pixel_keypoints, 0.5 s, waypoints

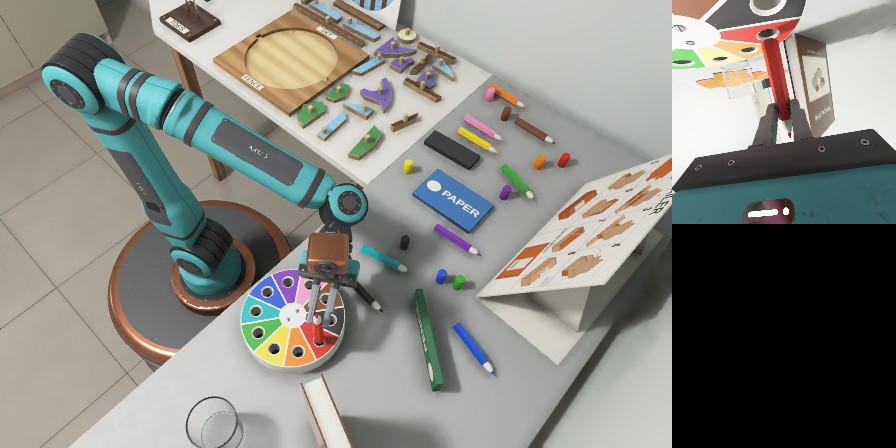R -33 179 948, -21 95 -24, 97 18 -13, 19. Base. Camera 1027, -1 -54 -84

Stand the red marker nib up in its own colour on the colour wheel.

R495561527474647528491653529 B500500500
